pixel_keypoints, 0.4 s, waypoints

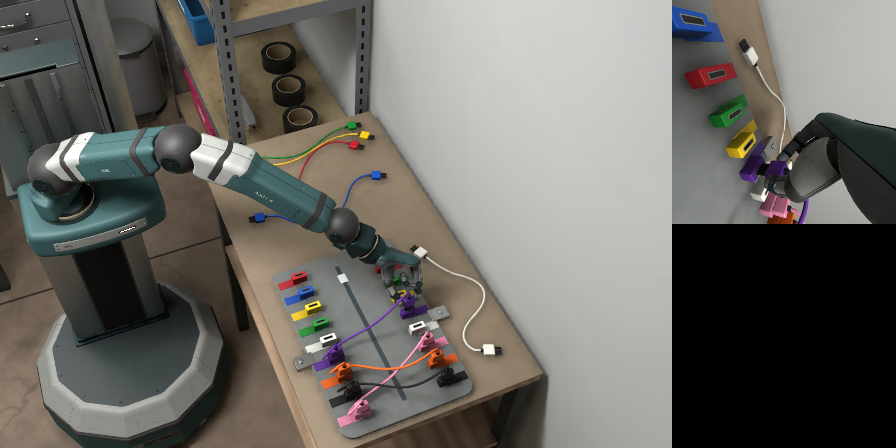R 157 160 1657, 23 93 28, 92 -30 25, 11, tips 16 28 124, 16 63 125, 6 45 62. Base. Camera 1434, 0 -65 -76

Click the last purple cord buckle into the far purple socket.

R559535503567613504574609502t501515496i503485495m500500500 B500500500
